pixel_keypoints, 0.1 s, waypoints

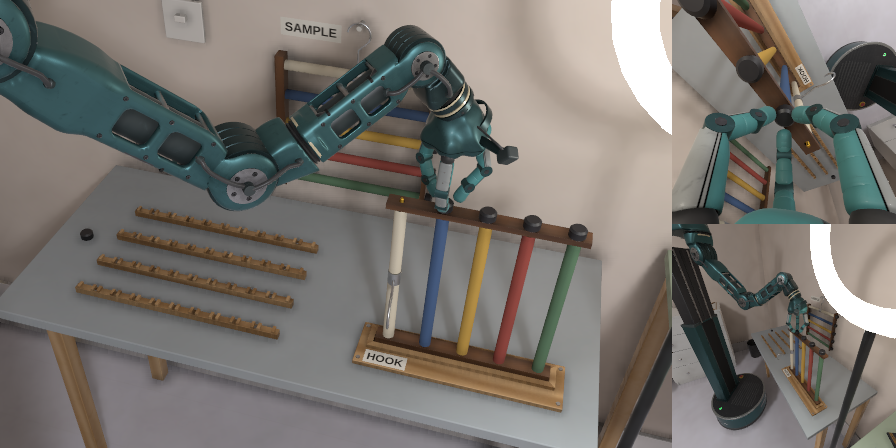R 163 -43 1117, -2 76 65, -98 11 -16, 22, tips 0 -19 152, 17 10 152, -17 10 152. Base. Camera 1759, 2 -76 -64

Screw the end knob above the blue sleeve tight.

R618358503619457502595461503t500502500i497499500m502499500 B500500500
